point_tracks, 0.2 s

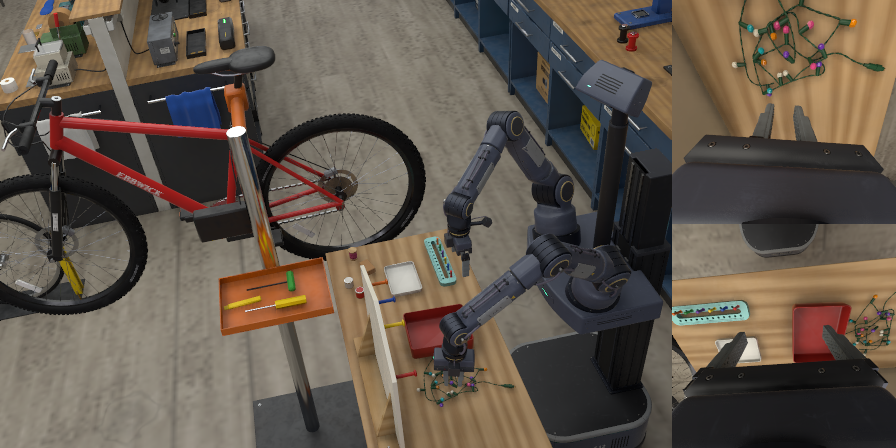R 395 115 2262, 13 76 64, 15 62 -77, 110. L 337 453 2048, 8 76 64, 99 2 -14, 28. Camera 1796, -13 -76 -63
0: (458.3, 230.9, 2.185)
1: (453.4, 246.2, 2.312)
2: (465.1, 273.1, 2.211)
10: (453.2, 353.2, 1.971)
11: (460.6, 380.6, 2.044)
12: (443.8, 379.8, 2.051)

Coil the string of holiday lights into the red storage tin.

0: (458.3, 230.8, 2.185)
1: (453.3, 246.2, 2.312)
2: (465.1, 273.0, 2.212)
10: (439.1, 355.2, 2.000)
11: (445.6, 381.2, 2.077)
12: (430.7, 382.7, 2.076)
